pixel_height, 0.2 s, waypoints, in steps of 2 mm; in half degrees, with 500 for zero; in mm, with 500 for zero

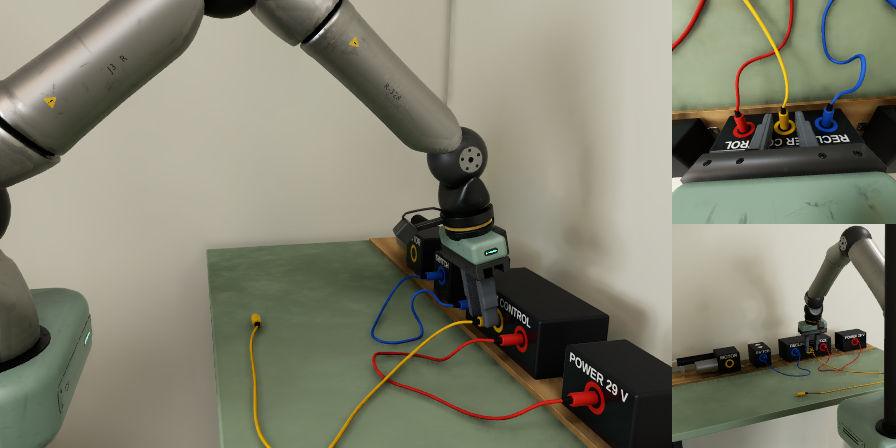R 205 317 804, 22 97 5, -24 0 97, 32. Camera 1160, 0 23 97, 100 0 0

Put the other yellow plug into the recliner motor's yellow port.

R475297432500490500500
